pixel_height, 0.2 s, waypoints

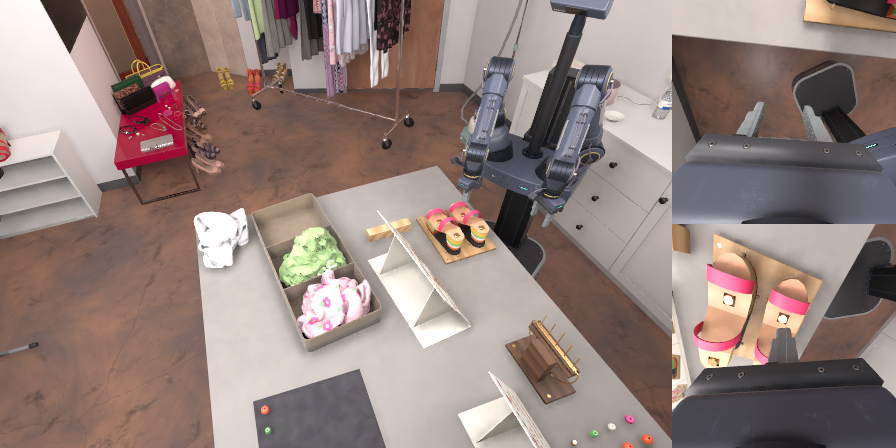R 459 1095 1186, 0 100 0, 73 0 68, 0. L 698 1084 1045, 0 100 0, -31 0 95, 55. Base. Camera 1241, -5 71 70, 100 7 0

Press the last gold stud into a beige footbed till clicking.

R460183176500500500540 L539217157500500500500 B500500500
